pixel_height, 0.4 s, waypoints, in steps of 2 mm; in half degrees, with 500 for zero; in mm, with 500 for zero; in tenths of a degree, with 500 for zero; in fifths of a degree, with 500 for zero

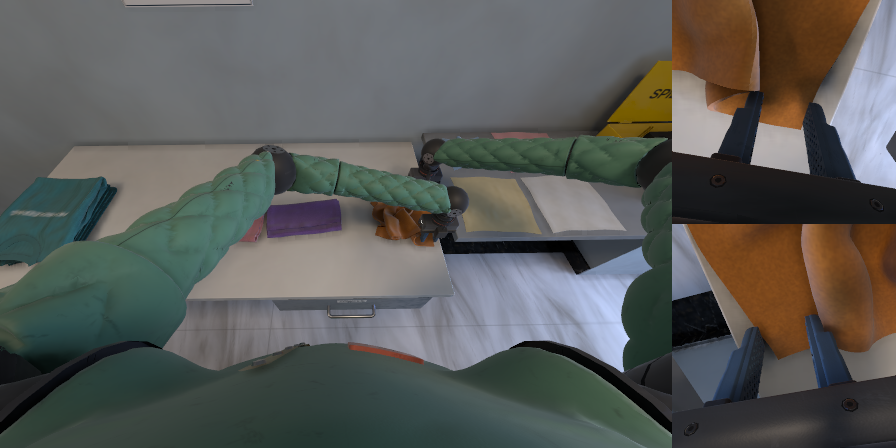R 327 754 645, 0 100 0, -100 0 0, 35. L 329 752 433, 1 100 0, 100 -1 0, 34. Base. Head 0 56. Camera 1578, 0 84 55, 100 0 0

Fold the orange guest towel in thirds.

R416194406499501500500 L427239406 B500500500 E500500
